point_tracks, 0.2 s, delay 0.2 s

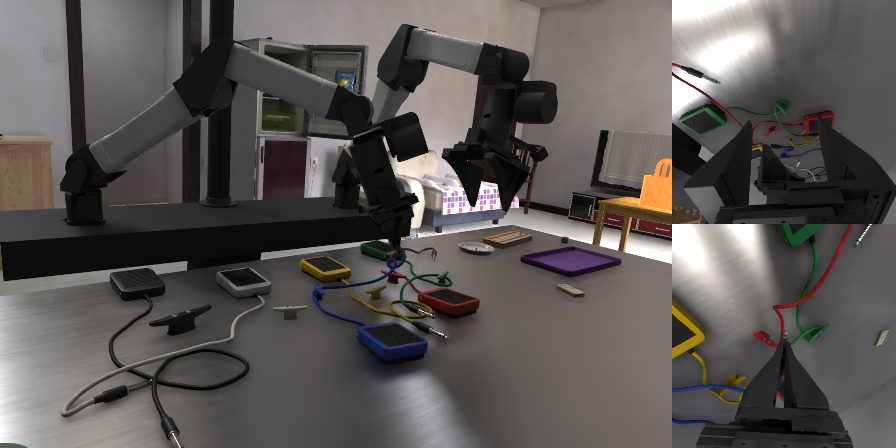R 105 34 887, 34 92 22, 93 -37 9, 5. L 287 -39 917, -29 96 -3, 52 14 -84, 75. Camera 1088, 7 -97 -22
0: (371.9, 179.5, 0.861)
1: (387.1, 244.1, 0.886)
2: (399.6, 239.1, 0.888)
10: (506.7, 140.7, 0.920)
11: (509.5, 204.6, 0.877)
12: (469.5, 199.5, 0.957)

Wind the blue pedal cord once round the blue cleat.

0: (371.3, 186.8, 0.814)
1: (387.7, 254.8, 0.838)
2: (399.0, 250.8, 0.838)
10: (506.7, 140.8, 0.920)
11: (509.5, 204.7, 0.877)
12: (469.5, 199.6, 0.957)
